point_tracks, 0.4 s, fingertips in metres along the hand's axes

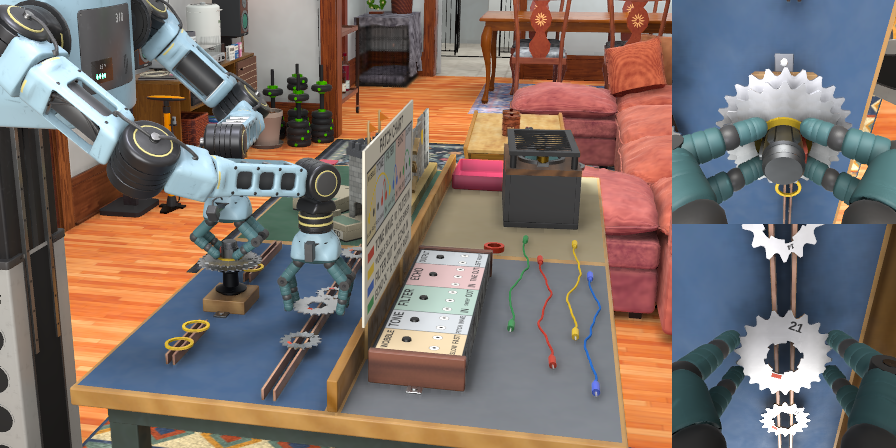R -33 136 1689, 1 96 29, 97 6 -22, 74, tips 19 -45 131, 19 45 131, -19 45 131, -19 -46 131. L -195 67 1771, 0 96 29, -97 -6 22, 23, tips 19 19 109, 19 -20 109, -19 -21 109, -19 20 109. Base. Camera 1482, -1 -96 -29
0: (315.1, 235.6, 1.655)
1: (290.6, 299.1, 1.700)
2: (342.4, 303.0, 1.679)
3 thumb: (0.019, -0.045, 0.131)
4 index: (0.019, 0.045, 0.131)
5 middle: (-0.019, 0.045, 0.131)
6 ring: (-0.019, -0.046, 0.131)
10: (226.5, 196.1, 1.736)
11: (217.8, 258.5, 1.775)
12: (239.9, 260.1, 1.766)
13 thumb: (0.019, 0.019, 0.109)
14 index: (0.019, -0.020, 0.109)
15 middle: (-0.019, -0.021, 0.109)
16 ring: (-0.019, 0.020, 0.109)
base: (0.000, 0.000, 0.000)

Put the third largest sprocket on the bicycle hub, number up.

0: (315.0, 228.6, 1.651)
1: (294.4, 292.7, 1.694)
2: (338.1, 296.0, 1.677)
3 thumb: (0.019, -0.031, 0.131)
4 index: (0.019, 0.022, 0.130)
5 middle: (-0.019, 0.024, 0.130)
6 ring: (-0.019, -0.024, 0.130)
10: (226.5, 196.0, 1.736)
11: (221.7, 258.7, 1.774)
12: (236.0, 259.8, 1.768)
13 thumb: (0.019, 0.014, 0.106)
14 index: (0.019, -0.012, 0.105)
15 middle: (-0.019, -0.012, 0.103)
16 ring: (-0.019, 0.012, 0.104)
